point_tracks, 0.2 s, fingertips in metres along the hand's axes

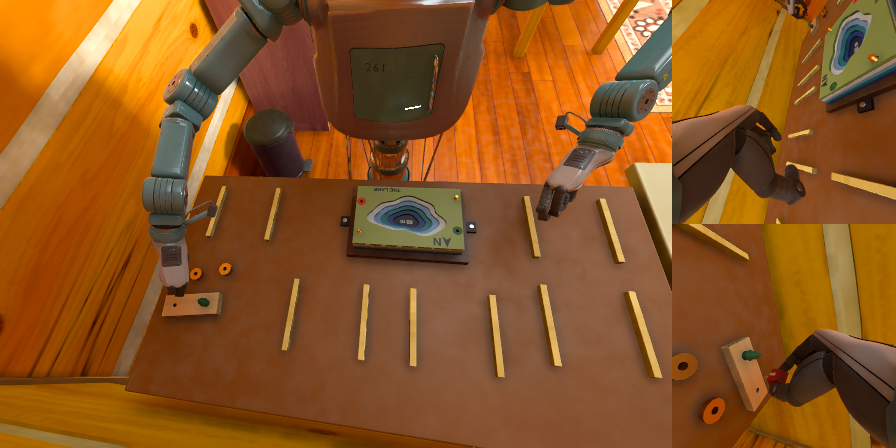R -356 137 677, -37 52 77, 25 85 -46, 7, tips 15 32 124, 15 63 125, 7 45 63. L 441 -19 607, 16 80 58, 81 -44 39, 28, tips 16 -17 107, 16 -76 107, 6 -43 74. Base. Camera 722, -12 -45 -89
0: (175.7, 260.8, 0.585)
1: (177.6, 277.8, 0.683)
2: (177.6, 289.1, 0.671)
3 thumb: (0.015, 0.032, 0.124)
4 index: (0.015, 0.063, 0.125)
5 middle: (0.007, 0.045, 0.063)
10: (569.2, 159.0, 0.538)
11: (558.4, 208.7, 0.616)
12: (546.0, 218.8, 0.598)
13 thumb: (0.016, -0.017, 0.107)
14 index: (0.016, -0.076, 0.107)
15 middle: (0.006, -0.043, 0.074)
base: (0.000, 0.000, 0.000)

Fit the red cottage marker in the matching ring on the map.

0: (196.3, 243.9, 0.587)
1: (195.2, 267.9, 0.681)
2: (196.6, 275.7, 0.671)
3 thumb: (0.016, 0.042, 0.121)
4 index: (0.017, 0.053, 0.122)
10: (569.2, 159.2, 0.538)
11: (558.4, 208.7, 0.616)
12: (545.9, 219.0, 0.598)
